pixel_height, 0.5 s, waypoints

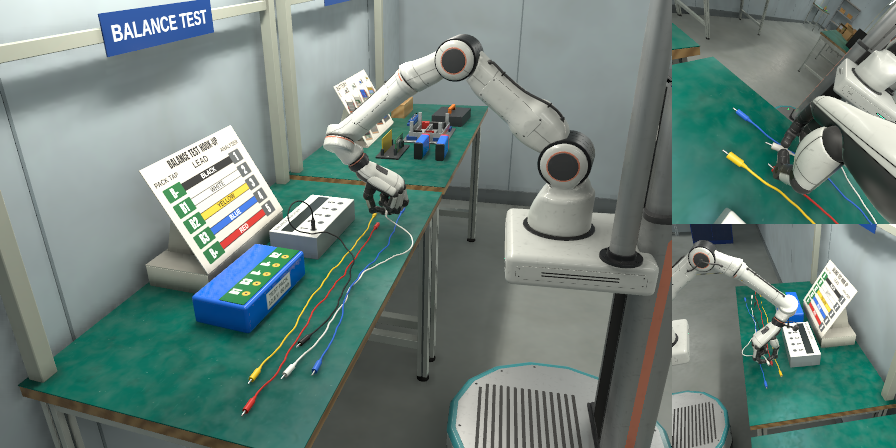R 121 721 1624, -1 99 11, 99 3 -15, 0, tips 24 53 154, 26 77 157, 9 64 89, -14 61 80, -31 59 72. Base. Camera 756, -2 42 91, 100 5 0

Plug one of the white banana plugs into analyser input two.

R382226048457525522501t502514494i503486492m500500500r499500500l501500500 B500500500
